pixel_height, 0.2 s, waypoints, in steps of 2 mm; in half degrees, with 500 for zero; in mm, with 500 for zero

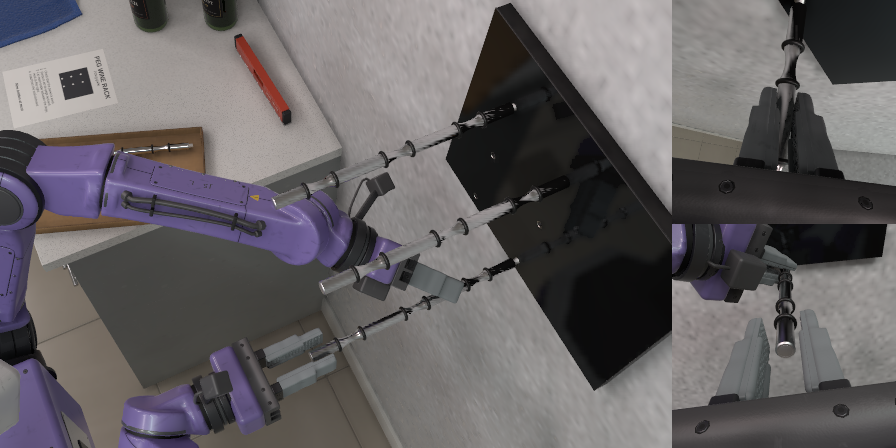R 27 923 298, 89 1 45, 45 -9 -89, 27. L 188 920 383, 89 40 -20, 26 -82 -51, 14. Camera 2269, 5 89 46, 100 -5 0

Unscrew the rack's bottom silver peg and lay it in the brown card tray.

R318351673613501557500 L445287675500500501499
